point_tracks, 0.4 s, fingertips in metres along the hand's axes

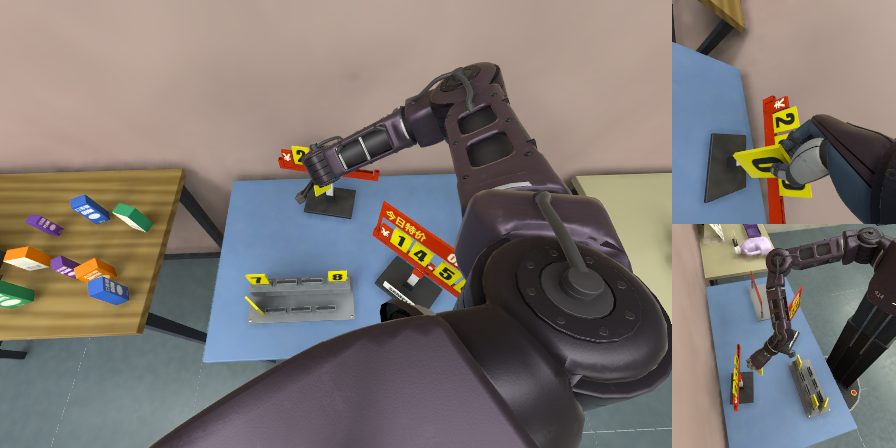R -38 -127 744, 28 26 92, -57 -72 38, 2, tips 13 31 104, 18 46 105, 4 45 105, -10 58 102, -24 60 92. Base. Camera 853, 0 -48 -88
0: (302.6, 152.1, 0.634)
1: (322.7, 177.5, 0.740)
2: (318.1, 172.1, 0.749)
3 thumb: (0.013, 0.031, 0.104)
4 index: (0.018, 0.046, 0.105)
5 middle: (0.004, 0.045, 0.105)
6 ring: (-0.010, 0.058, 0.102)
7 little: (-0.024, 0.060, 0.092)
base: (0.000, 0.000, 0.000)

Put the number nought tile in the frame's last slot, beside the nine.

0: (315.5, 140.2, 0.644)
1: (334.5, 170.6, 0.745)
2: (332.3, 164.9, 0.754)
3 thumb: (0.012, 0.043, 0.100)
4 index: (0.018, 0.041, 0.104)
5 middle: (0.004, 0.040, 0.102)
7 little: (-0.023, 0.061, 0.092)
